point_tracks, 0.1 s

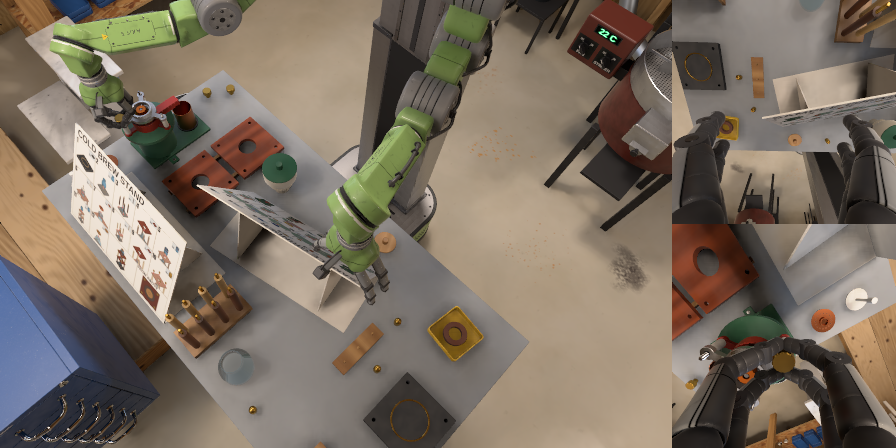R -552 -269 1231, -2 42 91, -97 21 -12, 0, tips 19 -6 144, 18 6 145, -18 5 144, -18 -7 145. L 27 82 930, -2 43 90, -70 -65 29, 126, tips 18 74 147, 18 -74 147, -18 -74 147, -18 74 147. Base. Camera 1188, 3 -43 -90
0: (99.3, 85.9, 1.123)
1: (123.1, 117.1, 1.232)
2: (115.1, 118.5, 1.230)
3: (0.019, -0.006, 0.144)
4: (0.018, 0.006, 0.145)
5: (-0.018, 0.005, 0.144)
6: (-0.018, -0.007, 0.145)
10: (352.5, 241.0, 0.821)
11: (322.8, 240.3, 0.951)
12: (376.4, 291.7, 0.909)
13: (0.018, 0.074, 0.147)
14: (0.018, -0.074, 0.147)
15: (-0.018, -0.074, 0.147)
16: (-0.018, 0.074, 0.147)
base: (0.000, 0.000, 0.000)

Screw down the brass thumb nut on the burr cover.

0: (99.3, 85.8, 1.123)
1: (127.1, 116.3, 1.234)
2: (110.9, 119.2, 1.229)
3: (0.018, -0.018, 0.147)
4: (0.018, 0.018, 0.147)
5: (-0.018, 0.018, 0.147)
6: (-0.018, -0.018, 0.147)
10: (352.5, 240.8, 0.821)
11: (322.8, 240.1, 0.951)
12: (376.4, 291.5, 0.909)
